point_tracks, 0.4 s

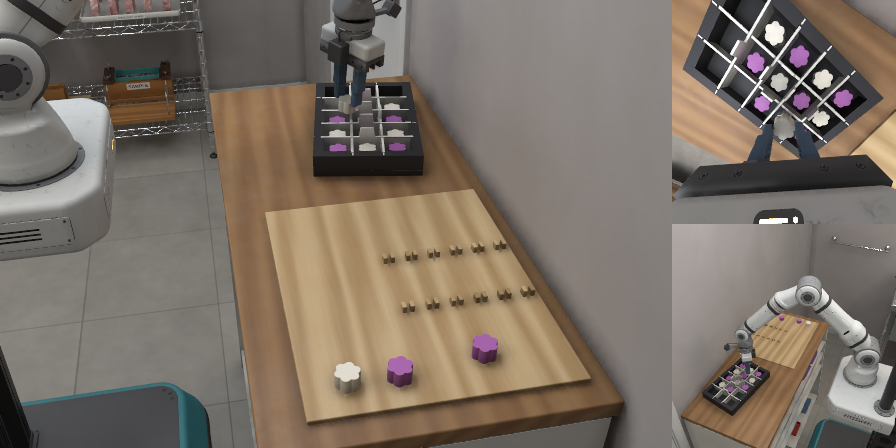R 22 -233 1393, -7 77 63, 71 48 -52, 31. Base. Camera 723, -1 -82 -57
0: (352.4, 31.8, 1.317)
1: (337.0, 88.2, 1.406)
2: (357.3, 99.5, 1.380)
base: (0.000, 0.000, 0.000)

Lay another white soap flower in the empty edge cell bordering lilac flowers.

0: (341.8, 17.5, 1.397)
1: (328.3, 71.6, 1.486)
2: (345.6, 81.4, 1.462)
